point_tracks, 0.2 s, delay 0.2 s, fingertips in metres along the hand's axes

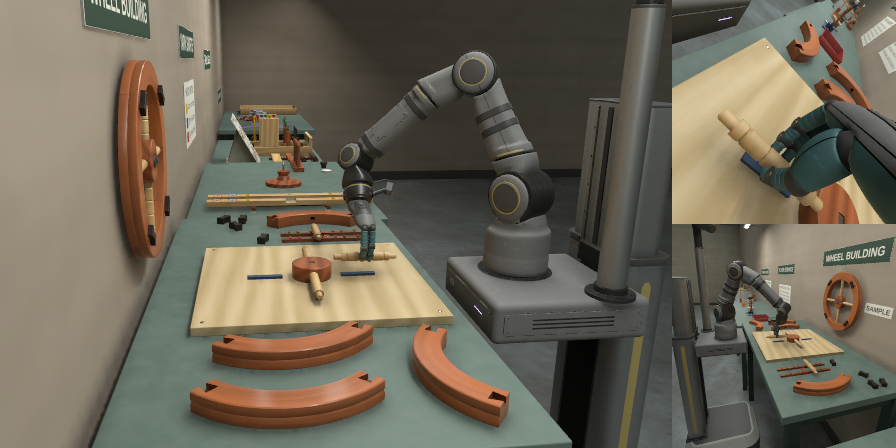R 64 65 1324, -1 97 26, 9 26 -96, 14, tips 13 25 104, 18 52 105, 3 52 105. Base. Camera 463, 1 -97 -26
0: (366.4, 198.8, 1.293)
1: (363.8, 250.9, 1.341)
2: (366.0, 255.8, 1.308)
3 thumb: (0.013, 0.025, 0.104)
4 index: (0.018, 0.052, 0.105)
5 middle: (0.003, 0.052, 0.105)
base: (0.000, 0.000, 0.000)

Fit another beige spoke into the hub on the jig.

0: (366.6, 208.5, 1.293)
1: (364.5, 261.5, 1.333)
2: (366.3, 264.4, 1.313)
3 thumb: (0.014, 0.036, 0.102)
4 index: (0.018, 0.045, 0.103)
5 middle: (0.003, 0.049, 0.104)
